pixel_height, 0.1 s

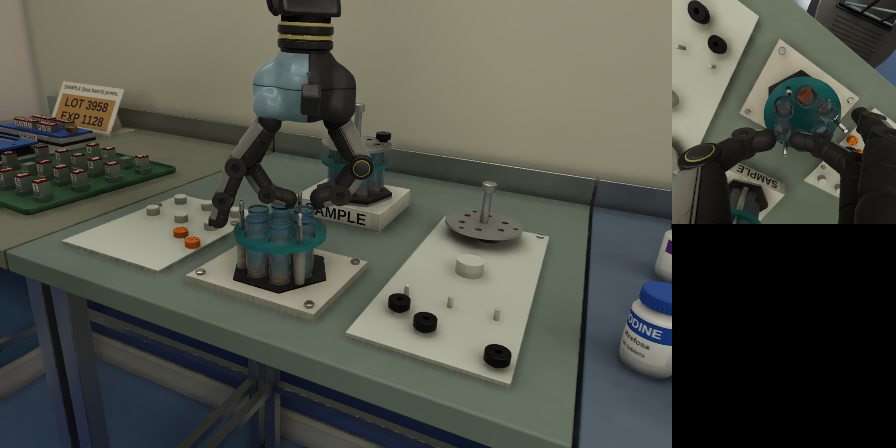R -32 209 577, 0 100 0, -100 0 -7, 15, tips 0 -21 158, 30 95 176, 0 16 160, -30 96 176. Camera 295, 2 37 93, 100 -4 0

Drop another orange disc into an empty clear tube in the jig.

R301203086500500500513t500494500i500518490m500508500r500518489
